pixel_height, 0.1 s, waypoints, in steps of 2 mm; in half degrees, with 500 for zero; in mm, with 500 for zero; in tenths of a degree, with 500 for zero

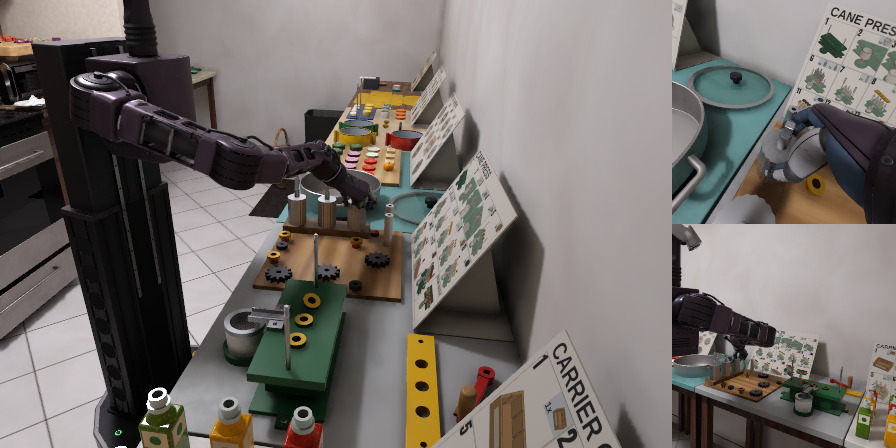R 67 490 1149, 6 90 42, 99 -1 -14, 42, tips 13 11 105, 20 66 106, 5 67 105, -8 34 51, -18 33 46. Base. Camera 1408, 1 43 90, 100 -2 0

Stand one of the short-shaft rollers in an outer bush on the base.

R359195472499500501485t503538488i498481496m500482495r500500497l500500498 B500500500
